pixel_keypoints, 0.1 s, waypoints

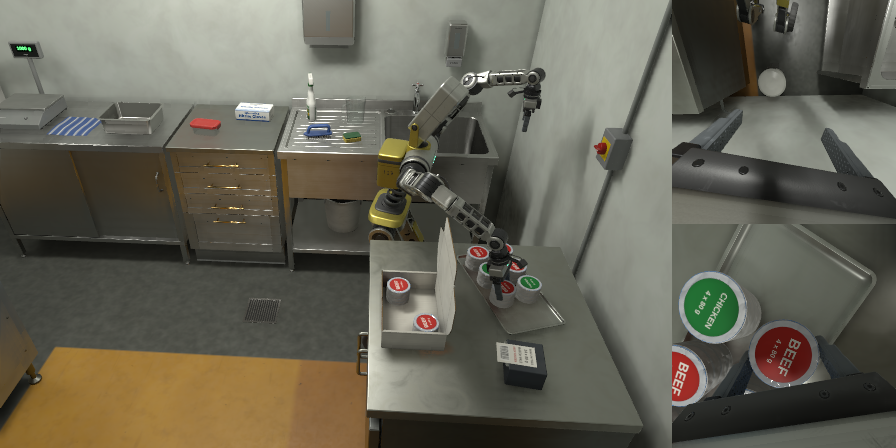R 597 232 1802, 25 86 44, -52 50 -69, 83. L 825 -440 2208, 0 81 59, 31 -56 77, 110. Base. Camera 1308, 0 -81 -59

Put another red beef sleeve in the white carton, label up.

R665532478671564477664586480 L693310500 B500500500
